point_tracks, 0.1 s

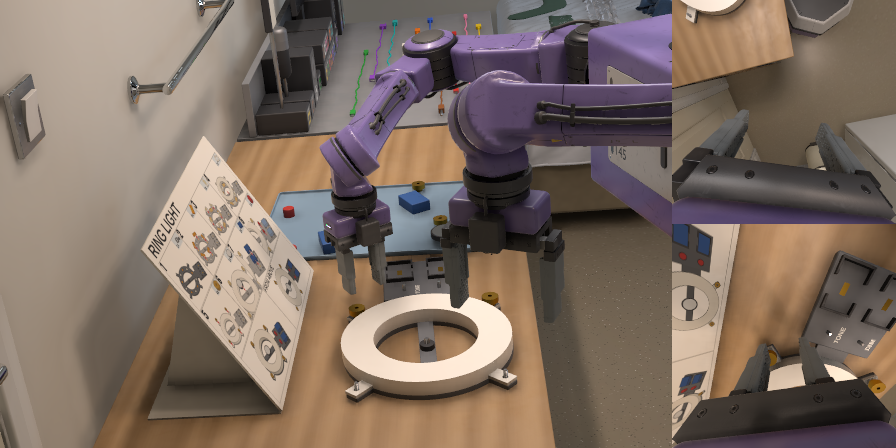R 44 87 1759, 11 90 42, 89 -28 37, 42. L 180 81 1194, 12 90 41, 87 11 -48, 94. Base. Camera 868, -12 -90 -41
0: (354.8, 209.2, 1.709)
1: (345.4, 284.4, 1.747)
2: (379.9, 272.8, 1.770)
10: (497.8, 196.2, 1.145)
11: (555.5, 306.6, 1.167)
12: (454.7, 291.4, 1.222)
base: (0.000, 0.000, 0.000)

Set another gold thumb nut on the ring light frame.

0: (374.0, 190.4, 1.764)
1: (364.0, 264.1, 1.801)
2: (398.2, 252.3, 1.826)
10: (498.0, 195.7, 1.145)
11: (555.7, 306.1, 1.168)
12: (454.8, 291.0, 1.222)
base: (0.000, 0.000, 0.001)
